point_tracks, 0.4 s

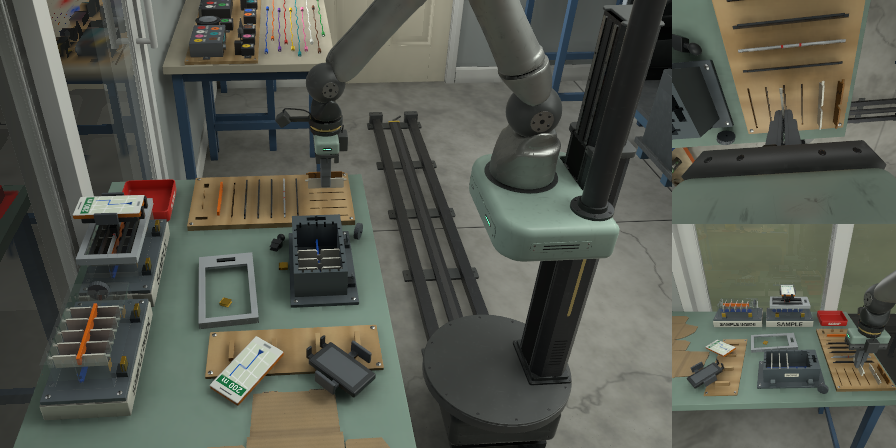R -22 -94 1432, -1 81 58, -8 -58 81, 2. Base. Camera 1674, 1 -81 -58
0: (324.7, 129.1, 1.362)
1: (324.9, 181.8, 1.423)
2: (324.3, 176.5, 1.441)
base: (0.000, 0.000, 0.000)

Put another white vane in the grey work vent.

0: (320.9, 136.1, 1.267)
1: (321.5, 192.1, 1.329)
2: (320.9, 186.7, 1.345)
